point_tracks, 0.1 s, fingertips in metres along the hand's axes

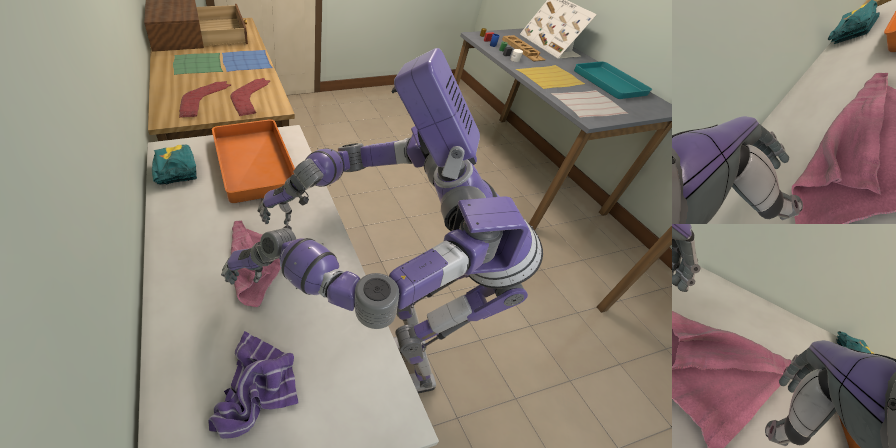R -196 -12 1319, -5 70 71, -100 -9 3, 47, tips 15 16 124, 21 78 125, 4 78 125, -12 78 121. L -260 151 1154, -9 70 71, 98 20 -7, 45, tips 15 -17 125, 21 -77 126, 4 -77 125, -12 -77 121. Base. Camera 1034, 5 -70 -71
0: (273.2, 191.9, 1.233)
1: (285.6, 220.3, 1.318)
2: (265.3, 218.4, 1.320)
3 thumb: (0.015, 0.016, 0.124)
4 index: (0.021, 0.078, 0.125)
5 middle: (0.004, 0.078, 0.125)
6 ring: (-0.012, 0.078, 0.121)
10: (241.7, 248.4, 1.068)
11: (255.6, 277.9, 1.151)
12: (233.9, 273.1, 1.156)
13 thumb: (0.015, -0.017, 0.125)
14 index: (0.021, -0.077, 0.126)
15 middle: (0.004, -0.077, 0.125)
16 ring: (-0.012, -0.077, 0.121)
base: (0.000, 0.000, 0.000)

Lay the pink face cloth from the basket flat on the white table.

0: (274.5, 200.7, 1.222)
1: (286.8, 229.3, 1.305)
2: (266.6, 226.5, 1.309)
3 thumb: (0.015, 0.015, 0.124)
4 index: (0.021, 0.079, 0.125)
6 ring: (-0.013, 0.079, 0.121)
10: (244.2, 254.3, 1.069)
11: (258.4, 283.9, 1.150)
12: (237.6, 277.9, 1.159)
14 index: (0.021, -0.078, 0.125)
